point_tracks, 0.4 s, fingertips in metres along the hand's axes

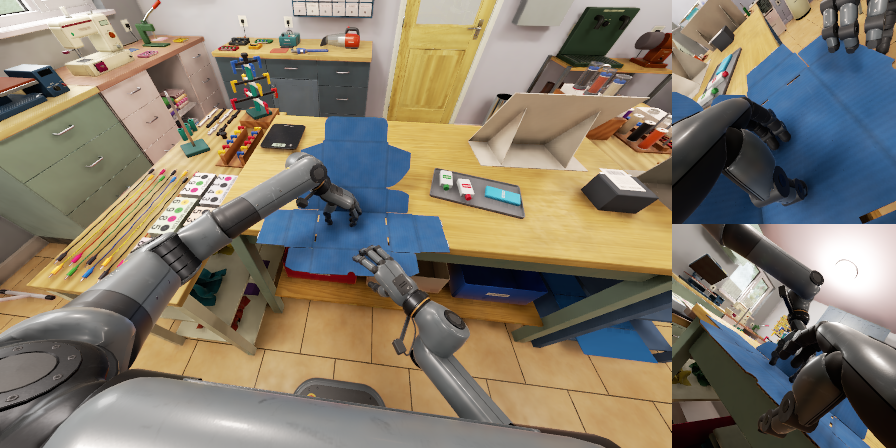R 81 126 599, -42 -2 91, -40 -89 -21, 72, tips 17 3 124, 28 91 124, 6 91 124, -17 91 121. L 17 -10 716, 0 64 77, -100 0 0, 52, tips 19 -12 124, 27 -81 125, 6 -81 125, -16 -81 121. Base. Head 7 50. Camera 562, 0 -64 -77
0: (395.2, 281.6, 0.490)
1: (371.7, 284.6, 0.608)
2: (358.7, 255.4, 0.589)
3 thumb: (0.017, 0.003, 0.124)
4 index: (0.028, 0.091, 0.124)
5 middle: (0.006, 0.091, 0.124)
6 ring: (-0.017, 0.091, 0.121)
10: (340.9, 192.1, 0.623)
11: (328.9, 219.9, 0.716)
12: (351.5, 220.0, 0.715)
13 thumb: (0.019, -0.012, 0.124)
14 index: (0.027, -0.081, 0.125)
15 middle: (0.006, -0.081, 0.125)
16 ring: (-0.016, -0.081, 0.121)
base: (0.000, 0.000, 0.000)
head: (0.114, 0.877)

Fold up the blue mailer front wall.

0: (393.2, 273.0, 0.504)
1: (370.7, 277.4, 0.623)
2: (358.2, 248.6, 0.604)
5 middle: (0.006, 0.092, 0.125)
6 ring: (-0.017, 0.092, 0.121)
10: (340.8, 194.3, 0.639)
11: (328.5, 221.1, 0.732)
12: (351.0, 222.0, 0.730)
13 thumb: (0.016, -0.012, 0.123)
14 index: (0.027, -0.083, 0.125)
